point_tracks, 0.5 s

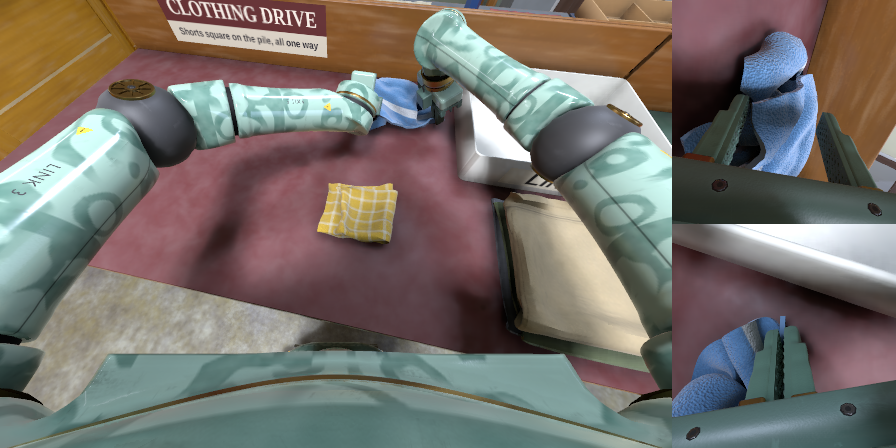R 268 -279 587, 39 25 89, 34 86 -39, 3. L 71 -310 557, 20 -54 82, 11 -81 -57, 58. Base. Head 0 62. Camera 405, 0 -47 -88
0: (437.9, 79.0, 0.481)
1: (434.7, 113.5, 0.592)
2: (439.4, 119.5, 0.583)
10: (358.2, 103.5, 0.460)
11: (366.6, 79.8, 0.535)
12: (360.9, 115.3, 0.580)
base: (0.000, 0.000, 0.000)
head: (0.001, 1.083)

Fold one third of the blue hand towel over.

0: (437.2, 81.0, 0.485)
1: (434.1, 115.0, 0.596)
2: (438.7, 120.9, 0.587)
10: (357.9, 104.5, 0.461)
11: (365.7, 84.3, 0.541)
12: (361.1, 112.9, 0.577)
